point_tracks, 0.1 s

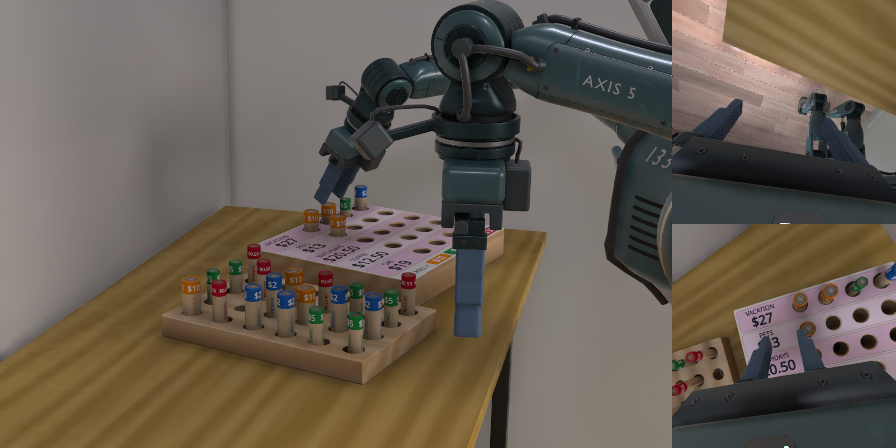R -8 -51 1771, -40 75 52, 59 -23 78, 36. L 110 59 927, 0 96 28, 13 -28 95, 110. Base. Camera 583, 0 -96 -28
0: (361.3, 130.5, 1.708)
1: (319.6, 194.6, 1.749)
2: (340.5, 187.3, 1.793)
10: (473.5, 152.2, 0.893)
11: (468.8, 268.7, 0.989)
12: (466.6, 322.5, 0.865)
base: (0.000, 0.000, 0.000)

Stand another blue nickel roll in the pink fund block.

0: (353.1, 129.1, 1.656)
1: (310.9, 196.0, 1.695)
2: (330.1, 188.5, 1.737)
10: (473.2, 152.5, 0.893)
11: (468.6, 268.9, 0.989)
12: (466.4, 322.8, 0.865)
